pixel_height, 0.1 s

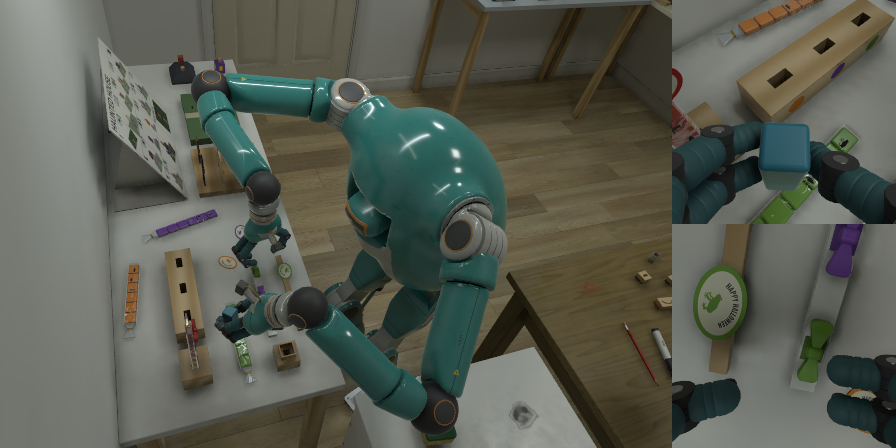R -66 993 780, 0 100 1, -83 1 -56, 45, tips 0 -32 130, 12 30 131, -12 30 131. L -109 917 560, -63 71 32, 45 0 89, 18, tips 0 17 145, 12 -17 146, -12 -17 146. Base. Camera 1040, 8 74 67, 99 -11 0

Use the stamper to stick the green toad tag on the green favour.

R278257053500529500501t500500500i500501500m500501500 L230316122500500500485t500475488i500525489m500525489 B500500500
